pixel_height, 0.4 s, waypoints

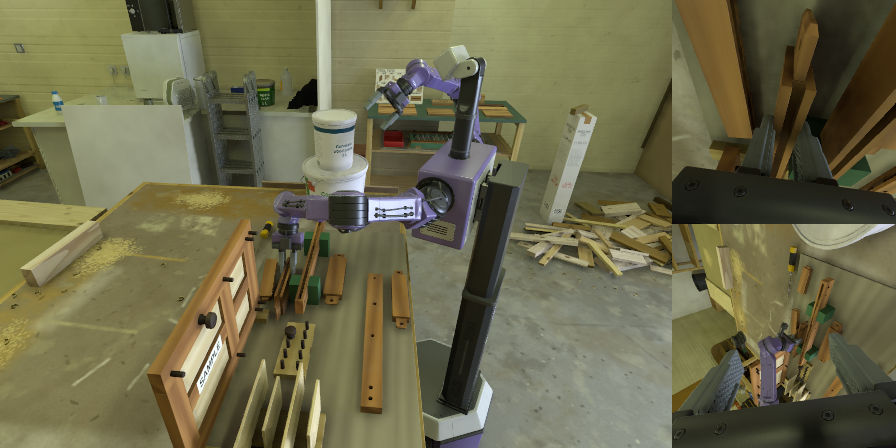R 144 398 1427, -70 66 -28, 63 75 20, 94. L -156 786 1034, -3 94 -35, 99 0 -10, 24. Base. Camera 866, 0 51 86, 100 0 0

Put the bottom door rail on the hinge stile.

R375115468 L284259119509498498477 B500500500
